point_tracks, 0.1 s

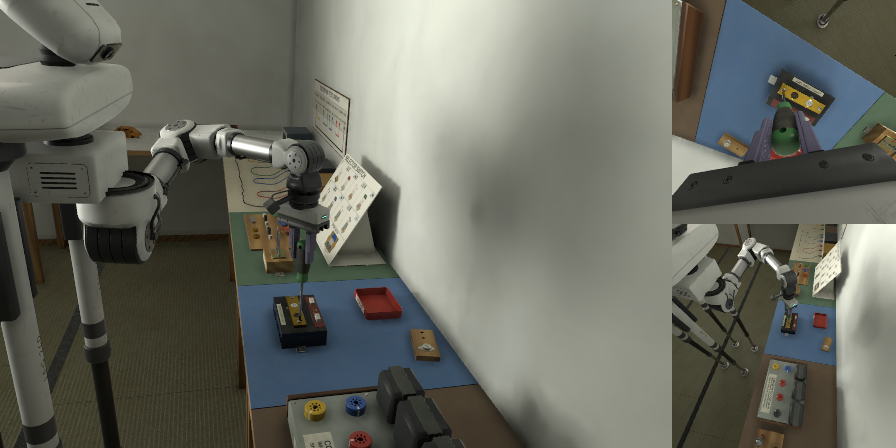R -76 70 1125, -5 93 36, -81 -25 53, 31. Base. Camera 709, 7 -93 -37
0: (302.7, 203.6, 1.082)
1: (310.1, 257.4, 1.112)
2: (292.5, 250.9, 1.139)
base: (0.000, 0.000, 0.000)

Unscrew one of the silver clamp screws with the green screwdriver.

0: (302.6, 204.3, 1.084)
1: (310.0, 255.8, 1.125)
2: (291.7, 253.8, 1.129)
